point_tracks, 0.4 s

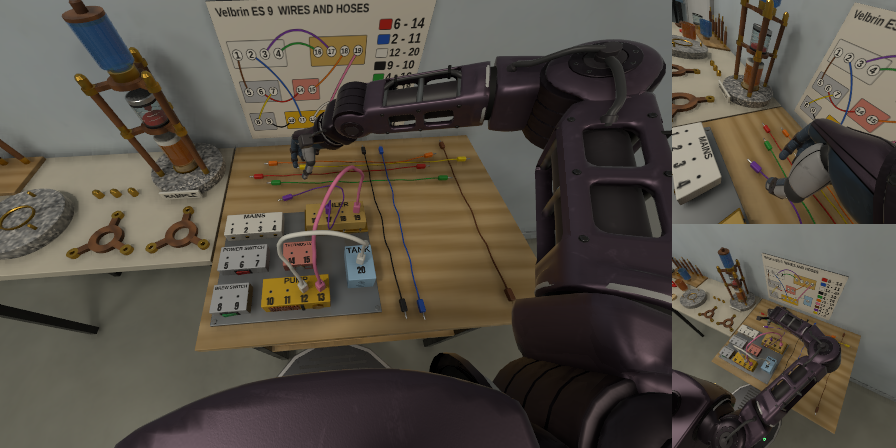R -78 -121 540, -24 66 71, -57 -69 45, 15, tips 13 19 104, 13 58 105, 6 36 62, -8 34 55, -18 33 50. Base. Head -5 57. Camera 518, 0 -54 -84
0: (308.6, 114.6, 0.454)
1: (303.5, 172.6, 0.532)
2: (295.4, 163.0, 0.548)
3: (0.013, 0.019, 0.104)
4: (0.013, 0.058, 0.105)
5: (0.006, 0.036, 0.062)
6: (-0.008, 0.034, 0.055)
7: (-0.018, 0.033, 0.050)
base: (0.000, 0.000, 0.000)
head: (-0.084, 0.999)

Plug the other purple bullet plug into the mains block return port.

0: (310.0, 142.5, 0.524)
1: (292.1, 189.0, 0.589)
2: (287.6, 178.9, 0.606)
4: (0.013, 0.059, 0.105)
5: (0.006, 0.037, 0.062)
6: (-0.008, 0.034, 0.054)
7: (-0.018, 0.033, 0.049)
head: (-0.086, 0.999)
